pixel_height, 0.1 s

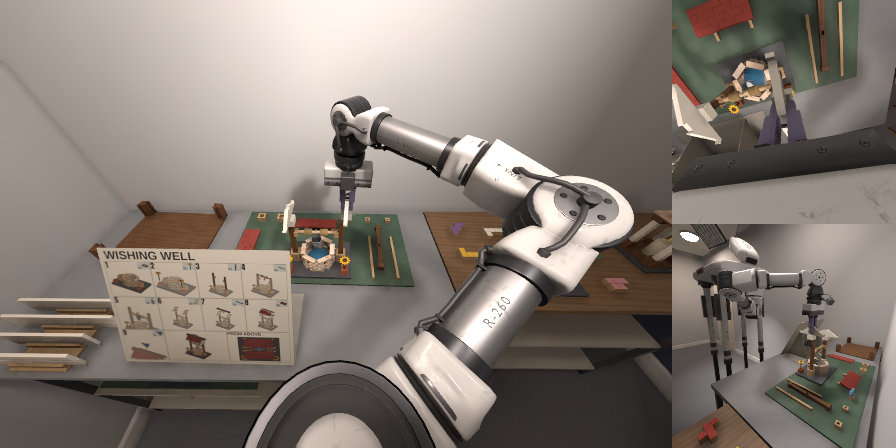R 29 380 464, 0 100 -1, 100 0 -9, 10. Base. Camera 642, 0 70 72, 100 0 0

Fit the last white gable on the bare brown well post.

R342204258501492500491 B500500500
